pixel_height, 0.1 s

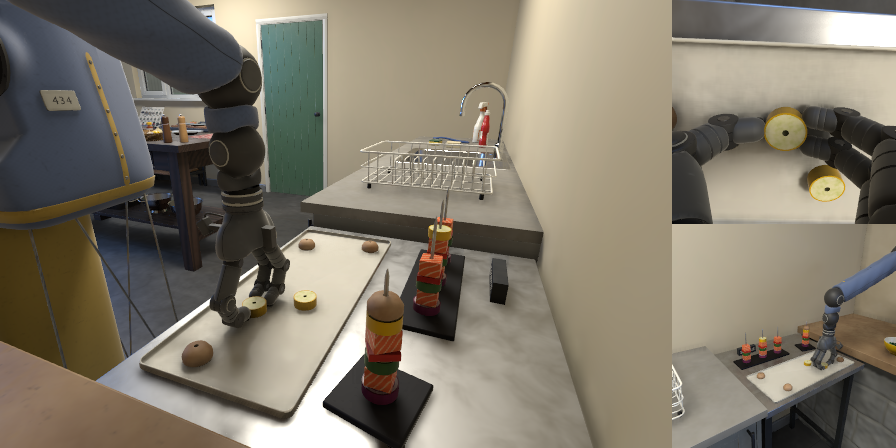R -135 333 501, 2 100 0, 37 -1 93, 32, tips 0 -28 159, 15 26 160, -15 26 160. Camera 340, 0 34 94, 100 -1 0

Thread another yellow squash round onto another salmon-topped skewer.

R253308008500500500498t500502498i500499499m500499499
